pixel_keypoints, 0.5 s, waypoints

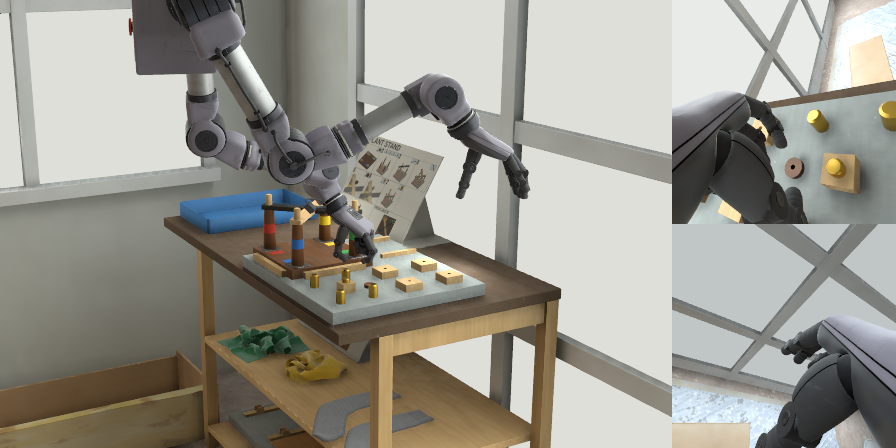R 302 -63 2029, 0 96 27, 99 -5 15, 96, tips 15 -12 123, 26 105 124, 5 106 125, -16 106 122, -40 102 103. L 50 96 2572, 1 96 26, -92 -10 39, 25, tips 16 -17 112, 23 -71 109, 5 -44 74, -11 -40 66, -27 -38 59. Base. Camera 1716, 0 -96 -27

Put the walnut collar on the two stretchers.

R654360500623452500680449500 L534512506526579505540581507t500497497i500498500m500500500r500500500l500500500 B500500500
